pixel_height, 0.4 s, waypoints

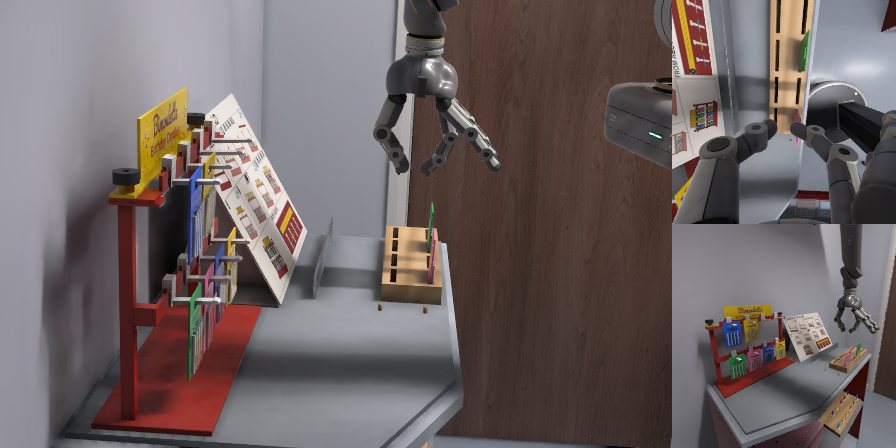R 142 346 1655, -1 100 9, 100 2 -7, 16, tips 0 -21 176, 30 124 157, 0 18 178, -30 124 157. Base. Camera 564, 1 27 96, 100 -4 0

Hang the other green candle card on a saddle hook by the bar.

R433182164500500498499t500500500i500500500m500500500r500500500 B500500500
